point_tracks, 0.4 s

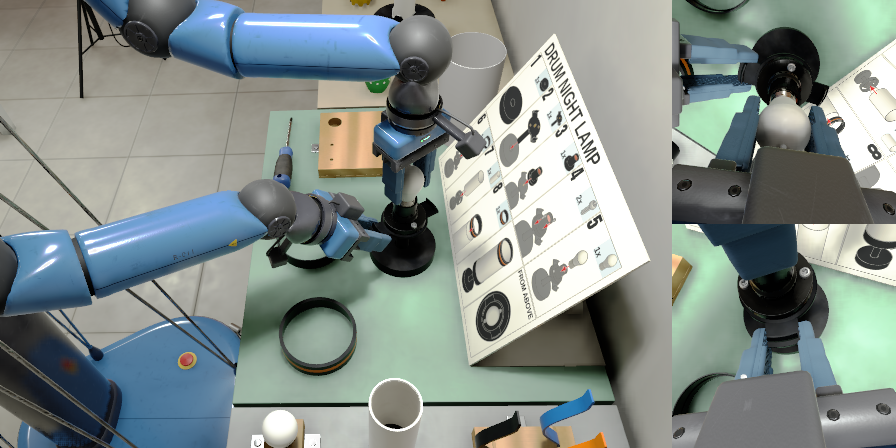R 58 16 844, 65 15 74, 49 67 -56, 28. L 104 -57 794, 4 62 78, 80 -49 34, 44. Base. Camera 1554, -5 -62 -78
0: (320.6, 221.3, 0.754)
1: (364.8, 222.9, 0.857)
2: (381.1, 243.9, 0.830)
10: (411.9, 119.8, 0.700)
11: (422.8, 173.4, 0.805)
12: (389.6, 193.8, 0.783)
base: (0.000, 0.000, 0.000)

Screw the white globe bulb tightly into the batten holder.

0: (321.0, 221.5, 0.754)
1: (369.8, 229.0, 0.849)
2: (376.6, 237.9, 0.838)
10: (411.4, 120.9, 0.703)
11: (421.7, 174.9, 0.807)
12: (390.4, 194.2, 0.786)
